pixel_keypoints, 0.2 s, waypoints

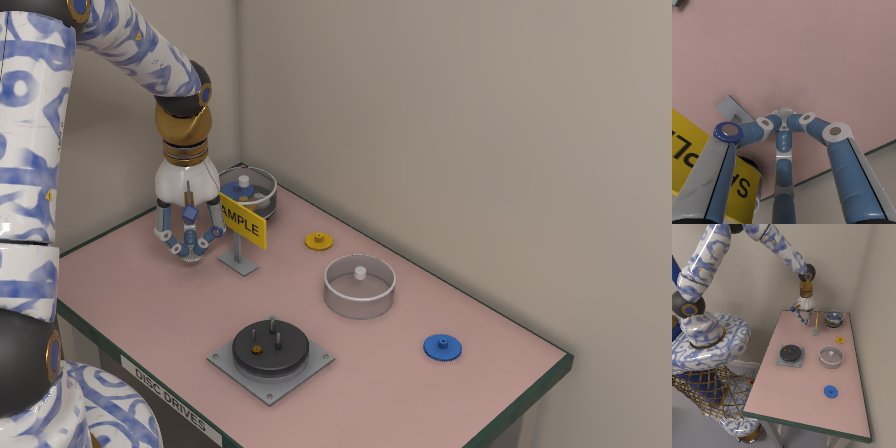R -206 28 1443, -4 81 59, -93 -24 26, 7, tips 0 -12 146, 10 6 146, -9 5 146. Base. Camera 939, 3 -80 -59

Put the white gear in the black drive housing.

R351418498361525499349521497t500505498i493496496m506496497 B500500500
